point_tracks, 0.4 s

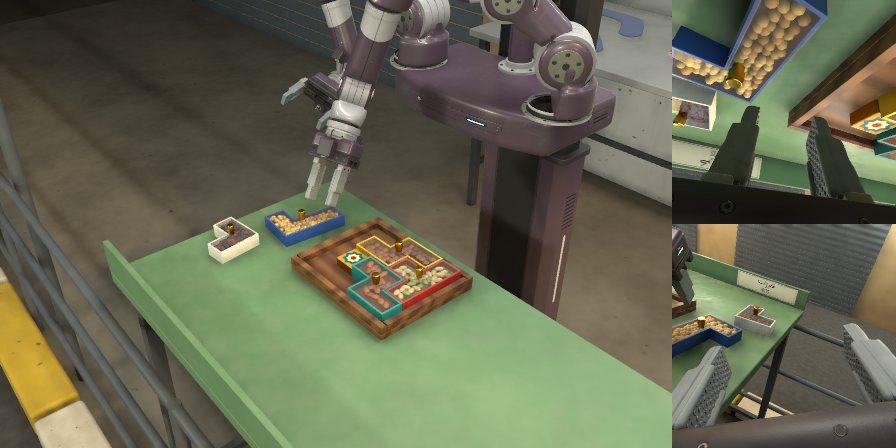R -74 -264 1617, -54 53 -65, -79 -58 19, 94. L -29 -55 1409, -31 95 6, 81 29 -52, 41. Base. Camera 818, -3 -84 -55
0: (331.2, 88.2, 1.695)
1: (322.4, 122.8, 1.606)
2: (283.8, 95.8, 1.628)
10: (338.8, 139.0, 1.402)
11: (332.7, 200.0, 1.394)
12: (308.9, 191.8, 1.425)
base: (0.000, 0.000, 0.000)

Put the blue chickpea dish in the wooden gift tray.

0: (331.1, 88.3, 1.695)
1: (322.3, 122.8, 1.606)
2: (283.8, 95.8, 1.628)
10: (321.4, 137.3, 1.433)
11: (314.7, 197.0, 1.426)
12: (291.9, 188.7, 1.457)
